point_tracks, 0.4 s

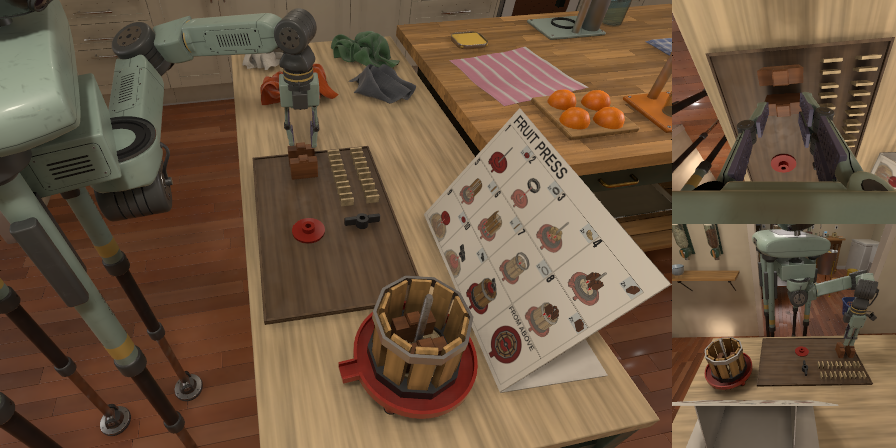R -80 -206 1034, 0 70 71, 100 -7 7, 39. Base. Camera 702, 0 -70 -71
0: (298.4, 89.2, 0.949)
1: (288.8, 136.6, 1.032)
2: (313.8, 135.2, 1.036)
base: (0.000, 0.000, 0.000)

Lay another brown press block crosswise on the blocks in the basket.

0: (295.9, 84.9, 0.975)
1: (286.5, 131.8, 1.057)
2: (310.8, 129.4, 1.065)
